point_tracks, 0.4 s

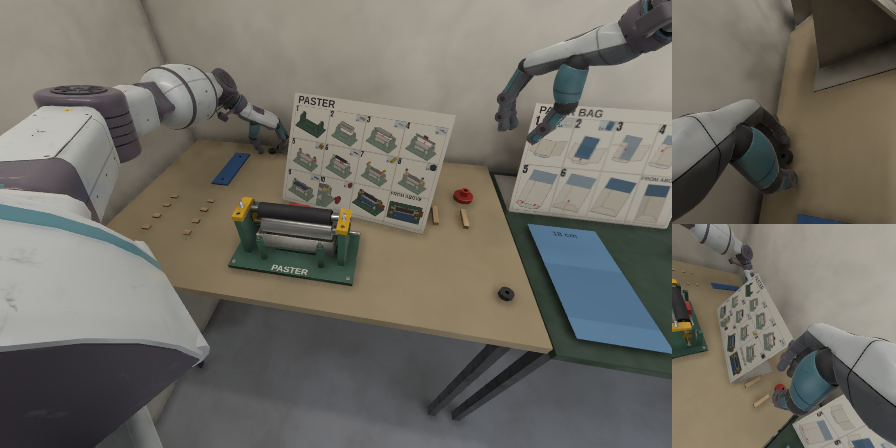R 340 -178 509, -2 70 72, -43 -65 62, 34, tips 21 31 153, 34 85 155, 9 85 154. L -239 -277 1018, -1 62 79, -97 19 -17, 48, tips 22 -24 153, 34 -92 155, 9 -92 155. Base. Head 47 45. Camera 1349, 0 -71 -71
0: (561.2, 50.6, 0.423)
1: (534.5, 132.2, 0.492)
2: (509.5, 119.4, 0.526)
3: (0.021, 0.031, 0.153)
4: (0.034, 0.085, 0.155)
5: (0.009, 0.085, 0.154)
10: (263.2, 116.8, 0.924)
11: (260.0, 148.4, 1.013)
12: (278.7, 145.6, 1.024)
13: (0.022, -0.024, 0.153)
14: (0.034, -0.092, 0.155)
15: (0.009, -0.092, 0.155)
base: (0.000, 0.000, 0.000)
head: (0.816, 0.785)

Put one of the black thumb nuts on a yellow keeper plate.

0: (561.5, 50.5, 0.423)
1: (534.9, 132.3, 0.492)
2: (509.6, 119.3, 0.525)
3: (0.022, 0.031, 0.153)
10: (263.5, 118.0, 0.927)
11: (261.0, 149.2, 1.016)
12: (278.3, 146.7, 1.027)
13: (0.022, -0.029, 0.153)
14: (0.034, -0.088, 0.155)
15: (0.009, -0.088, 0.155)
